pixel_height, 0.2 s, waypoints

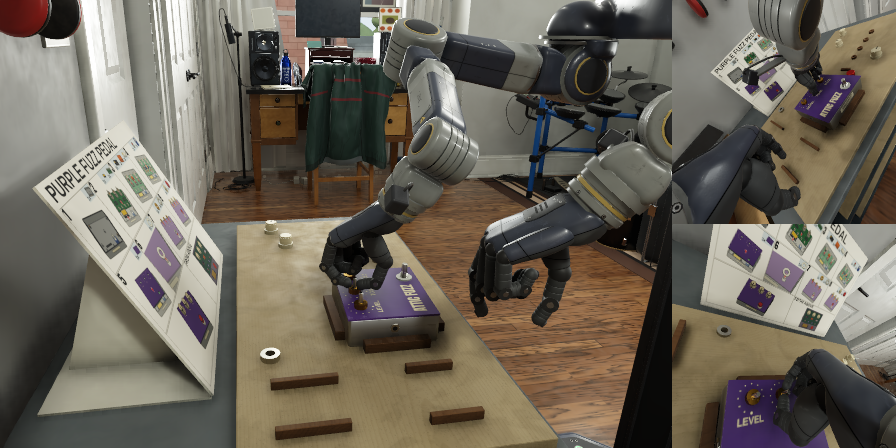R 31 346 674, 2 100 -2, -91 3 40, 0, tips 17 35 106, 19 57 106, 7 44 74, -9 40 66, -21 39 60. L 190 274 494, -2 100 1, 97 2 -25, 28, tips 15 -17 124, 15 -76 125, 6 -43 74, -10 -40 66, -21 -39 59. Base. Camera 405, 0 34 94, 100 -1 0

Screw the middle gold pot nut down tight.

R354291056501554501506t502497503i498508506m500500500r500500500l500500500 L509308131500500500499t500499500m500500500r500500500l500500500 B500500500
